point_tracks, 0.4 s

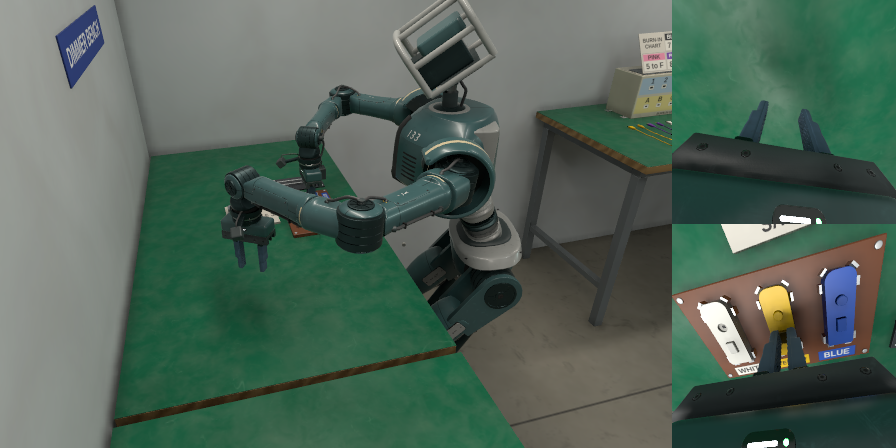R -75 -68 1555, 1 86 51, -24 -49 84, 10. L -194 92 1179, 2 86 50, -95 -14 27, 44. Base. Camera 1560, -2 -86 -50
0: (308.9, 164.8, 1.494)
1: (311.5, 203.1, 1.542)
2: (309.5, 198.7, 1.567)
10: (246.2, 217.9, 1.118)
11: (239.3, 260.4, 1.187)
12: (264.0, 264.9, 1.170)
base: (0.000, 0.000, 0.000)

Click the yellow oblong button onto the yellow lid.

0: (308.9, 165.2, 1.494)
1: (311.4, 203.1, 1.544)
2: (309.6, 199.3, 1.566)
10: (246.0, 218.0, 1.118)
11: (239.2, 260.6, 1.188)
12: (263.9, 265.0, 1.170)
